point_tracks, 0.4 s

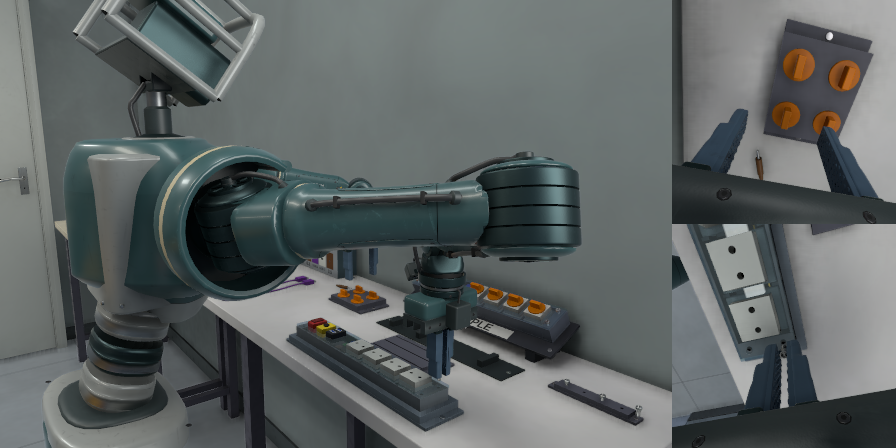R 159 220 805, 1 98 18, 82 -11 56, 8. L 64 123 1332, 2 98 19, -82 12 -56, 66. Base. Camera 1288, -1 -98 -18
0: (440.5, 291.5, 0.783)
1: (431.9, 368.9, 0.797)
2: (444.8, 364.1, 0.813)
10: (359.5, 225.1, 1.310)
11: (346.4, 274.5, 1.308)
12: (373.3, 268.6, 1.356)
base: (0.000, 0.000, 0.000)

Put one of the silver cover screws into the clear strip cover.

0: (441.7, 297.5, 0.784)
1: (433.8, 373.9, 0.800)
2: (443.1, 370.5, 0.811)
10: (359.5, 225.1, 1.310)
11: (346.4, 274.5, 1.308)
12: (373.4, 268.6, 1.356)
